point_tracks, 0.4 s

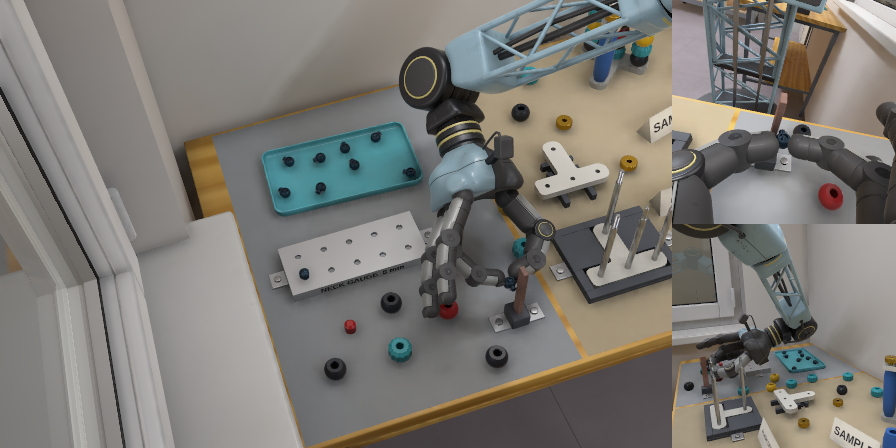R 209 68 1035, 26 92 -30, -94 18 -28, 7, tips 0 -17 159, 30 95 176, 0 14 161, -30 95 176. Base. Camera 1715, -8 -62 -78
0: (476.2, 189.6, 1.070)
1: (516.8, 276.9, 1.038)
2: (497.0, 281.3, 1.031)
3: (0.000, -0.017, 0.159)
4: (0.030, 0.095, 0.176)
5: (0.000, 0.014, 0.161)
6: (-0.030, 0.095, 0.176)
base: (0.000, 0.000, 0.000)

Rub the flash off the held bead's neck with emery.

0: (476.1, 172.2, 1.047)
1: (514.9, 261.6, 1.014)
2: (500.0, 264.8, 1.009)
3: (0.000, -0.007, 0.152)
4: (0.030, 0.096, 0.176)
5: (0.000, -0.002, 0.151)
